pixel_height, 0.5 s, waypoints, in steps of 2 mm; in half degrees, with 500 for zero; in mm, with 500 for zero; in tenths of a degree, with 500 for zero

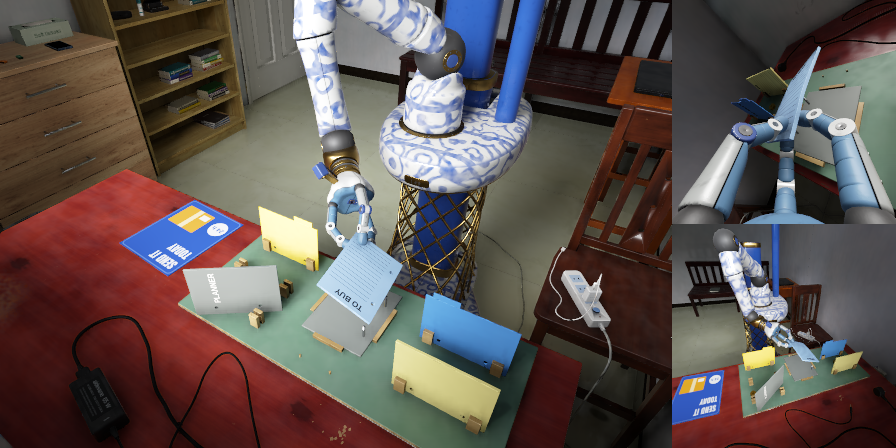R 36 494 592, 16 27 -95, -37 91 19, 12, tips 0 -2 145, 16 13 147, -15 13 147. Base. Camera 1377, -1 61 79, 100 2 0

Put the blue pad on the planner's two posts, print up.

R356258418496512473498t500519487i493482493m506482493 B500500500
